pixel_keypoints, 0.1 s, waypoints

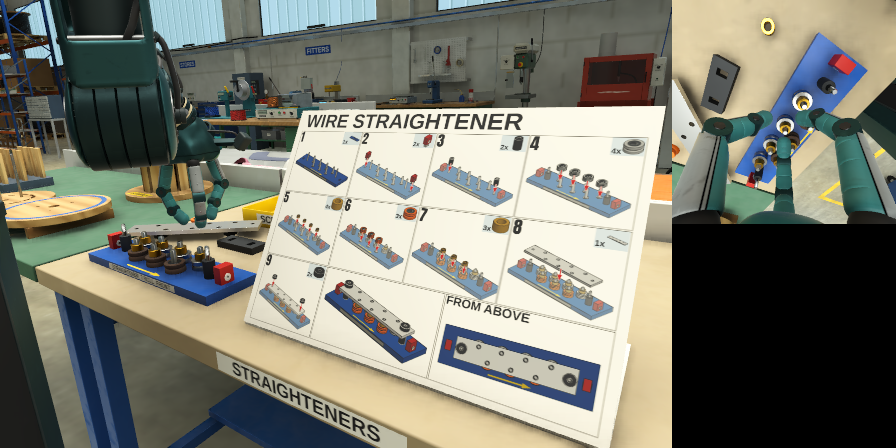R -231 -14 776, 5 96 29, -60 26 -76, 33, tips 0 -25 152, 21 12 152, -22 13 153. Base. Camera 295, -5 -96 -28

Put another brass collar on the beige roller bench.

R308392492335493496304507489t500500500i500500500m500501500 B500500500
